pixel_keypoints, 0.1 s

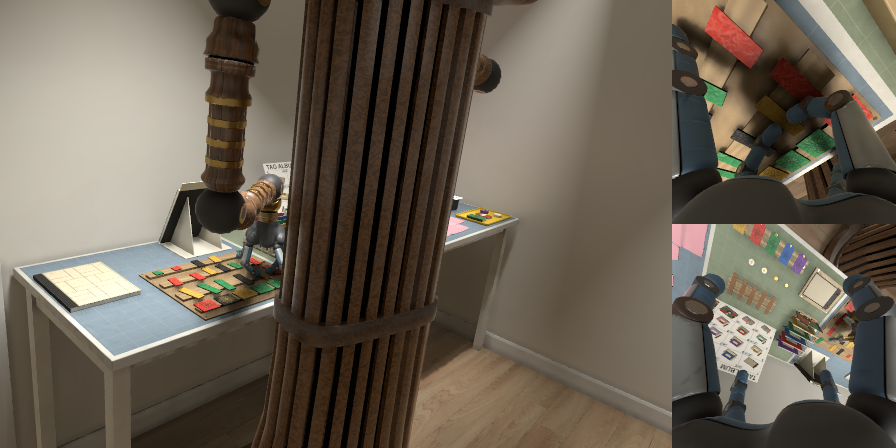R 50 -320 1811, -11 95 29, -82 8 -56, 195, tips 0 -110 179, 109 0 179, 0 109 179, -109 0 179. L -229 158 1620, -11 95 29, 74 -12 67, 18, tips 0 18 163, 141 0 162, 0 -19 163, -144 0 159. Base. Camera 1470, 11 -95 -29

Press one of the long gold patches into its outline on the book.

R517311500537364500488362500 L429520500431572498423575502t500499499i503500497m500502498r503500503 B500500500
